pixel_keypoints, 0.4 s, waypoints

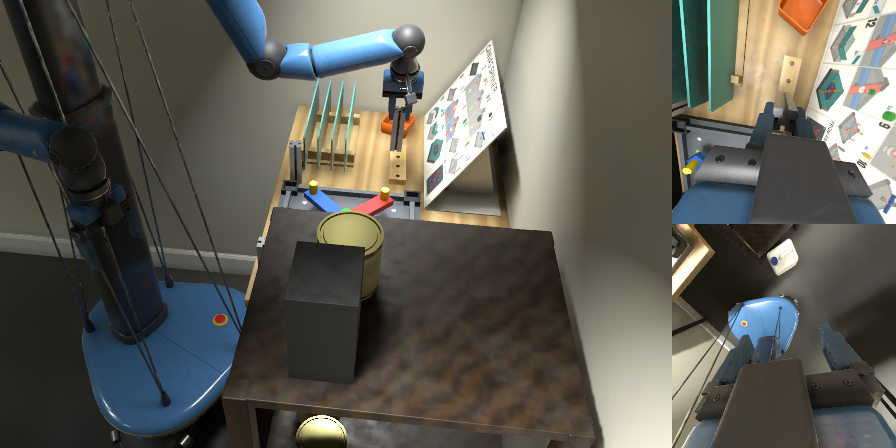R -422 44 1184, 10 78 62, -55 56 -62, 94. L 160 -280 1559, 0 57 82, 100 7 -4, 29. Base. Camera 1043, 2 -73 -69

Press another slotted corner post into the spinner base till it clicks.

R259458500 L582325445585379448568378448 B500500500
